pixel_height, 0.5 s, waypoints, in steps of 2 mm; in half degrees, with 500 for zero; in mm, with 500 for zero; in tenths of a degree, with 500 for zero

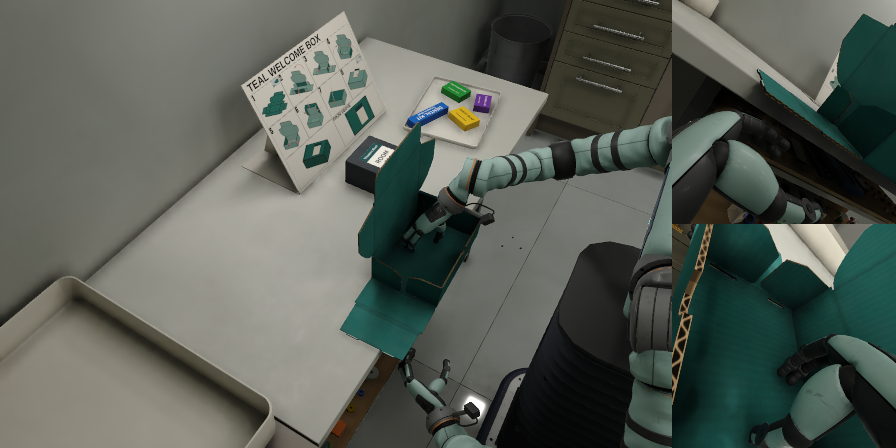R 196 1001 862, -4 100 8, -93 -1 -37, 51, tips 11 7 104, 18 70 105, 3 71 105. L 184 1054 597, 32 8 94, 95 0 -32, 57, tips 13 -4 105, 18 -74 106, 4 -74 105. Base. Camera 1860, 0 73 68, 100 0 0

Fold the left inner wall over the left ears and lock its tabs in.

R422245425500500501499t502501500i500501501m500500500 L420346429490508504501t500500500i500500500m500499500 B500500500
